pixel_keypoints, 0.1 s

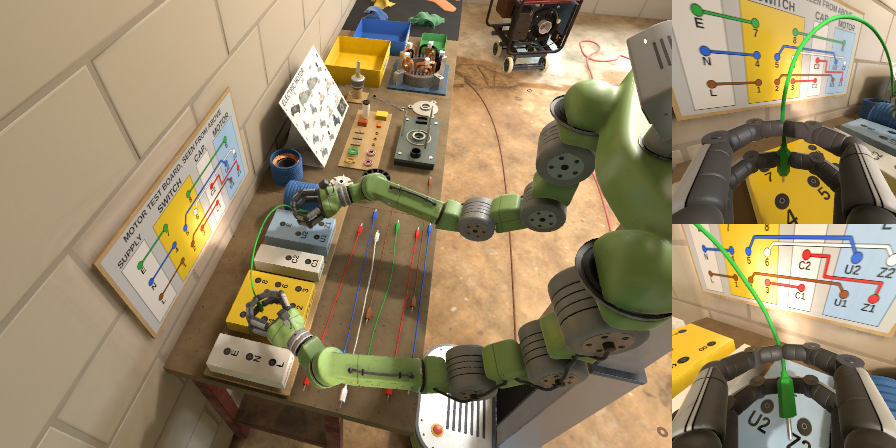R -131 -34 1213, -95 29 10, -19 -81 56, 0, tips 17 -6 132, 18 4 131, -18 5 128, -18 -5 127. L -199 190 1015, -71 -50 49, 70 -55 46, 0, tips 18 4 129, 18 -6 131, -18 -11 129, -18 12 129. Base. Camera 1042, -1 -65 -76

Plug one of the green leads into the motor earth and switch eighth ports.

R495457498459486495458478494t501527475i500464462m500471472r500529473 L447668475421619484415626484t500478481i500534465m500534470r500467471 B500500500
